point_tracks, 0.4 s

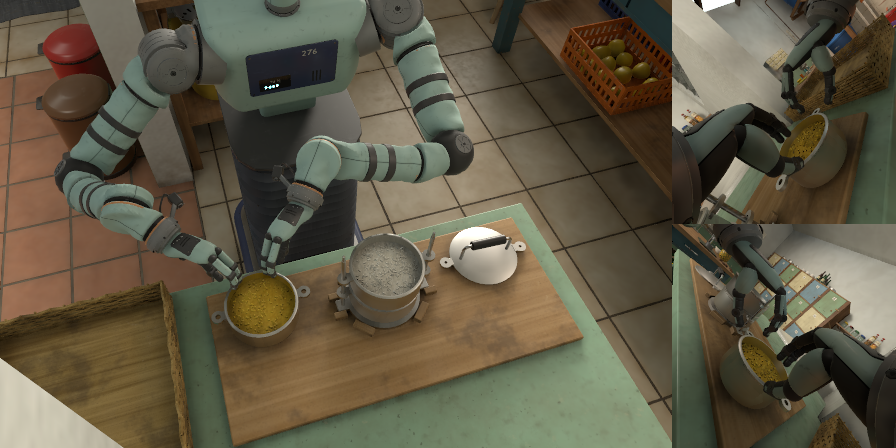R -191 95 940, 43 69 57, 76 6 -65, 33, tips 13 16 104, 18 62 105, 4 62 105. L -108 71 955, -19 86 46, 36 -38 85, 33, tips 12 -17 104, 17 -62 106, 3 -62 105. Base. Camera 1752, 0 -58 -82
0: (184.9, 230.2, 0.871)
1: (216.3, 275.6, 0.957)
2: (235.5, 279.4, 0.923)
3: (0.013, 0.016, 0.104)
4: (0.018, 0.062, 0.105)
5: (0.004, 0.062, 0.105)
10: (284.1, 203.2, 0.900)
11: (280.6, 256.4, 0.978)
12: (267.1, 269.6, 0.933)
13: (0.012, -0.017, 0.104)
14: (0.017, -0.062, 0.106)
15: (0.003, -0.062, 0.105)
base: (0.000, 0.000, 0.000)

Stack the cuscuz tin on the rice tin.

0: (186.6, 230.6, 0.872)
1: (217.9, 275.7, 0.958)
2: (237.5, 279.4, 0.923)
5: (0.004, 0.063, 0.105)
10: (285.5, 203.3, 0.899)
11: (281.9, 256.4, 0.978)
12: (268.4, 269.7, 0.932)
13: (0.013, -0.016, 0.105)
